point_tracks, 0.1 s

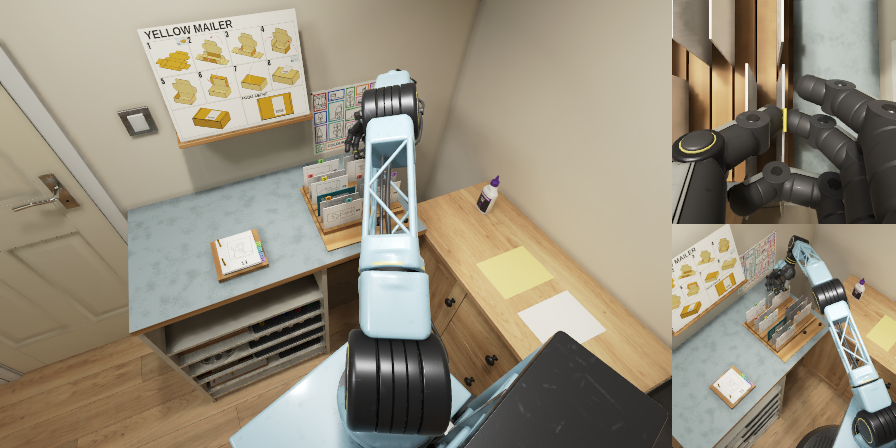R 80 -272 1250, -47 65 60, -31 -75 58, 0, tips 0 -11 175, 30 19 178, 0 9 175, -30 -25 119. Camera 906, 0 -65 -76
0: (373.2, 124.9, 1.179)
1: (357.0, 152.8, 1.245)
2: (355.2, 149.5, 1.256)
3: (0.000, -0.011, 0.175)
4: (0.030, 0.019, 0.178)
5: (0.000, 0.009, 0.175)
6: (-0.030, -0.025, 0.119)

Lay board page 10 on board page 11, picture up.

0: (373.7, 121.4, 1.167)
1: (357.3, 149.7, 1.233)
2: (355.4, 146.4, 1.244)
3: (0.000, 0.000, 0.170)
4: (0.030, 0.018, 0.178)
5: (0.000, -0.011, 0.164)
